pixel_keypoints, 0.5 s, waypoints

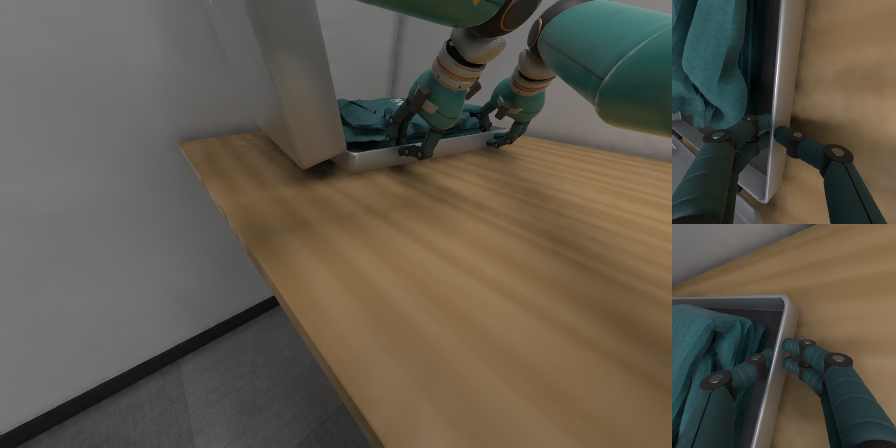R 361 -202 549, 21 28 94, 63 69 -35, 3, tips 0 -15 144, 12 6 146, -12 5 146. L 127 -136 450, -18 42 89, 42 85 -31, 0, tips 0 -2 139, 12 -17 147, -12 -17 148. Base. Head 8 34. Camera 171, 0 -83 -56

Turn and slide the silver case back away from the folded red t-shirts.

R680308505650365503656370508t500528484i500478488m500478488 L600306502568399500561383504t500483488i500524489m500526487 B504490509 E501500
